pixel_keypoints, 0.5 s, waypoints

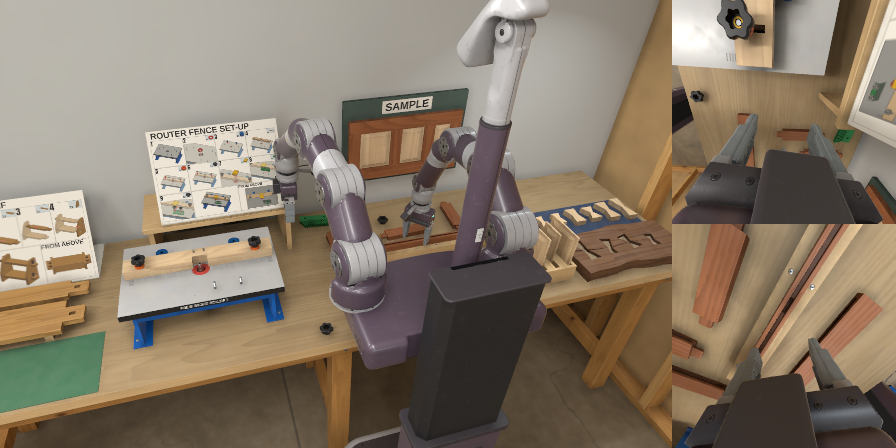R 280 44 1736, -2 80 60, 85 33 -41, 67. L -149 -41 1572, -2 80 60, -15 -60 79, 72. Base. Camera 1173, 1 -80 -60

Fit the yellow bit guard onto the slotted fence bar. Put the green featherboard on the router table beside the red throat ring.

R583476500567511500590524500 L451431500451467500454492500 B500385500
